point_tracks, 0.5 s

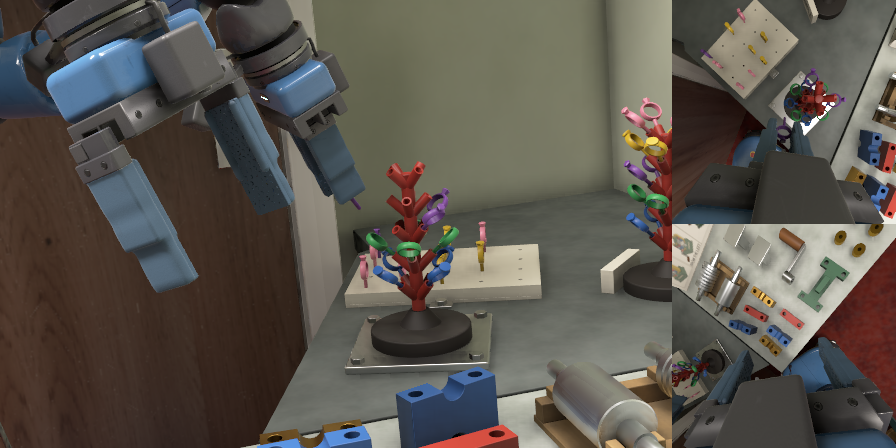R -69 2 600, 44 87 21, -49 43 -76, 94. L 4 -39 931, 43 79 43, 41 26 -88, 22. Base. Camera 350, -11 -97 -24
0: (123.1, 44.1, 0.574)
1: (271.7, 187.6, 0.643)
2: (161.7, 270.3, 0.556)
10: (281.0, 70.0, 0.879)
11: (348.1, 186.1, 0.912)
12: (329.8, 176.1, 0.949)
base: (0.000, 0.000, 0.000)

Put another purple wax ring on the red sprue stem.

0: (123.8, 44.3, 0.574)
1: (272.2, 187.8, 0.643)
2: (162.4, 270.6, 0.556)
10: (281.4, 100.8, 0.833)
11: (373.3, 201.2, 0.876)
12: (346.6, 196.0, 0.909)
